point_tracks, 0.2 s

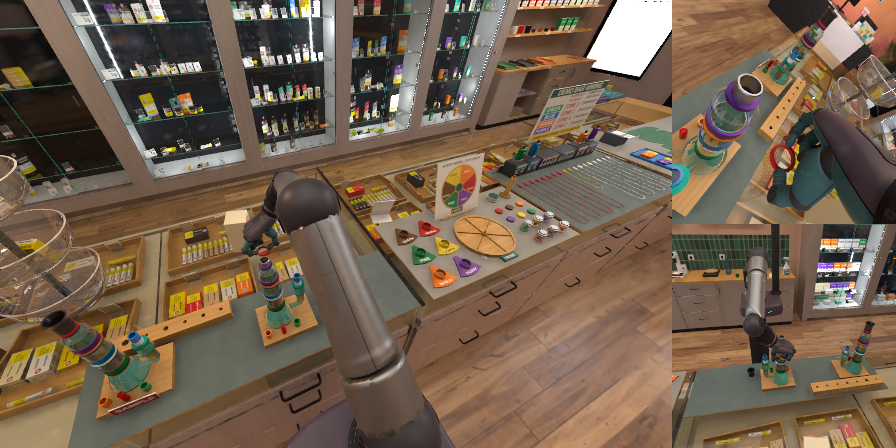R -227 87 826, 0 75 67, -85 35 -39, 19, tips 17 23 107, 18 69 108, 6 45 63, -10 42 56, -22 42 51. Base. Camera 866, 0 -75 -67
0: (254.3, 222.2, 0.746)
1: (268.0, 248.7, 0.834)
2: (255.9, 253.6, 0.819)
3: (0.017, 0.023, 0.107)
4: (0.018, 0.069, 0.108)
5: (0.006, 0.045, 0.063)
6: (-0.010, 0.042, 0.056)
7: (-0.022, 0.042, 0.051)
base: (0.000, 0.000, 0.000)

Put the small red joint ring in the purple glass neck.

0: (251.0, 212.4, 0.684)
1: (263.8, 243.4, 0.768)
2: (255.6, 246.1, 0.760)
3: (0.017, 0.027, 0.105)
4: (0.018, 0.063, 0.106)
6: (-0.011, 0.042, 0.056)
7: (-0.021, 0.041, 0.051)
